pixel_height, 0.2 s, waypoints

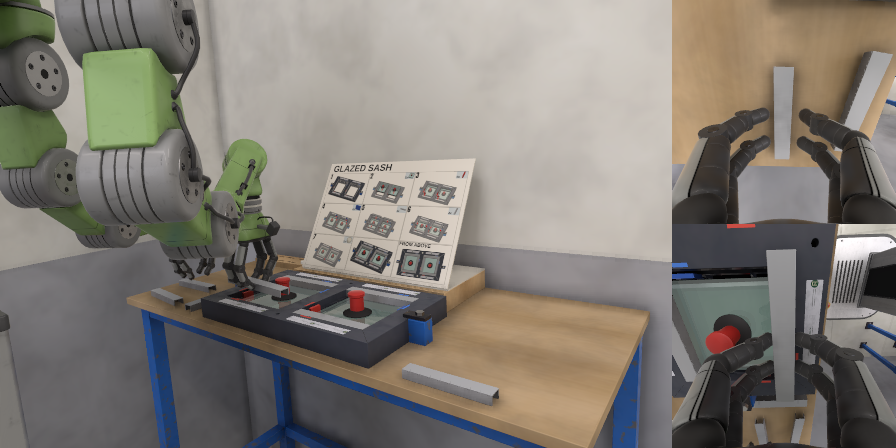R -196 266 965, -3 100 2, -65 0 -76, 19, tips 19 -17 146, 18 17 146, -18 17 146, -18 -17 146. L -404 304 1233, 0 100 0, -64 0 -77, 32, tips 18 24 147, 18 -24 147, -18 -24 147, -18 24 146. Base. Camera 351, -1 16 99, 100 7 0

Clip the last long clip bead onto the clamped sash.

R249286070501500500485t500511496i500483493m500483493r500517493 L194271047500500500499t500500500i500500500m500500500r500500500 B500500500
